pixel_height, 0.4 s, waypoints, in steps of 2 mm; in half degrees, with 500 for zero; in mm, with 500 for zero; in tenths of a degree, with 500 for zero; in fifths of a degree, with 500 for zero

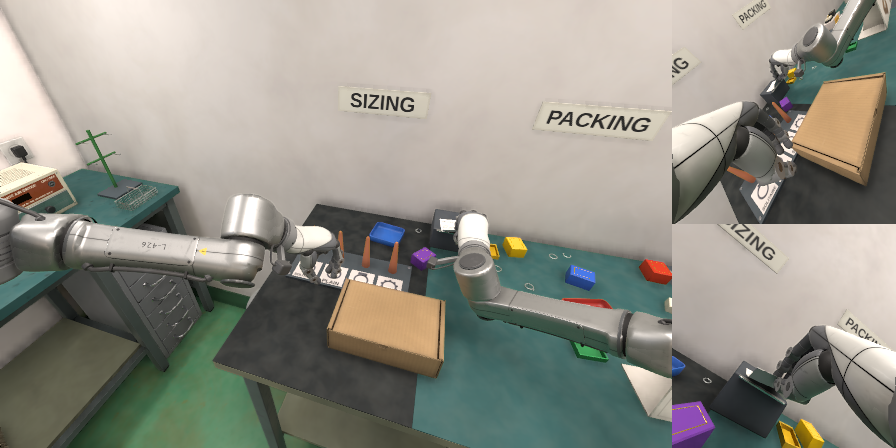R 337 511 646, 23 67 71, 20 -74 64, 0, tips 17 43 133, 25 55 135, 6 56 134, -11 46 60. L -26 485 458, 9 99 6, -81 11 -58, 20, tips 16 -33 134, 25 -69 136, 7 -68 135, -11 -43 71. Base. Head 9 37. Camera 1447, 0 60 80, 100 0 0

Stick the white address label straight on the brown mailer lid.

R463222488t498503499i500497499m500499500r500500500 L323274481500500500501t500500500i500500500m500500500r500500500 B500500500 E500500
